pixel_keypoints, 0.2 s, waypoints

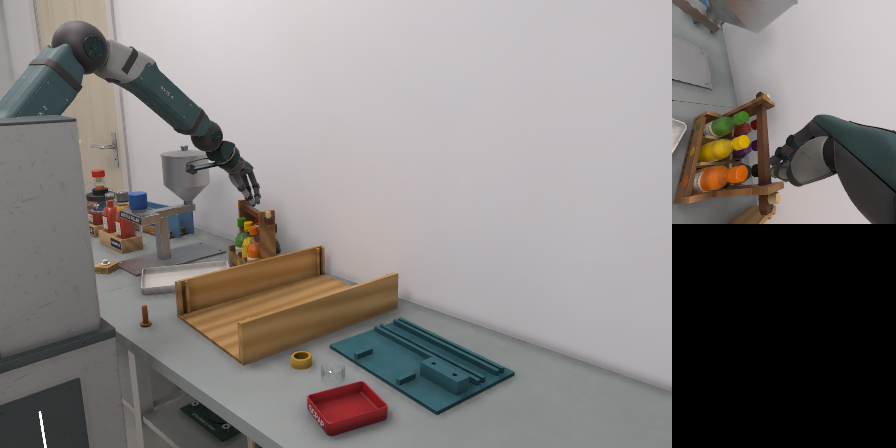R -223 -63 1529, 37 90 26, 23 -35 91, 0, tips 15 41 125, 24 51 126, 7 52 126. Base. Camera 555, 0 -97 -26

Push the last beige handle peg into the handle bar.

R407395493420461493422458493t501511496i498494497m499494497
